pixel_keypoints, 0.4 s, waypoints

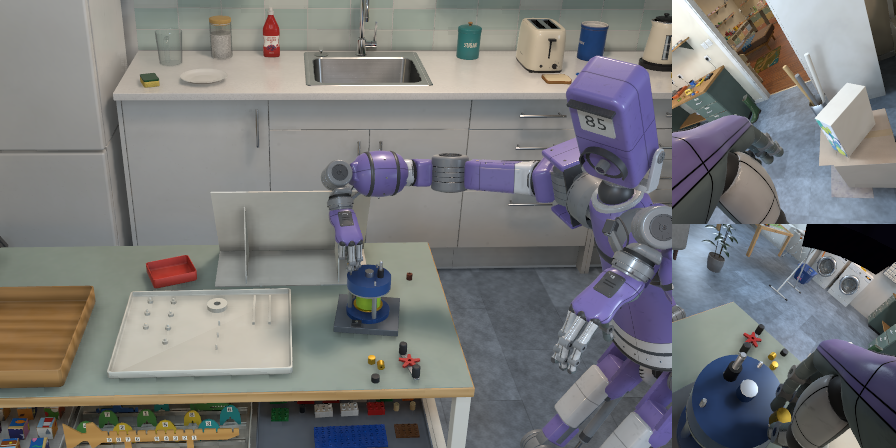R 38 99 1982, -2 88 47, 24 46 -86, 9, tips 15 35 124, 23 59 125, 6 59 125, -10 43 56. L 401 197 1293, -2 88 47, 83 -25 50, 96, tips 15 12 123, 21 -106 124, 4 -106 125, -13 -107 122. Base. Camera 1169, 2 -88 -47

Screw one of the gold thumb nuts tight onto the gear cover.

R515497501513557499516563503t501510497i500495498m500495498r500499501 L758586500 B500500500
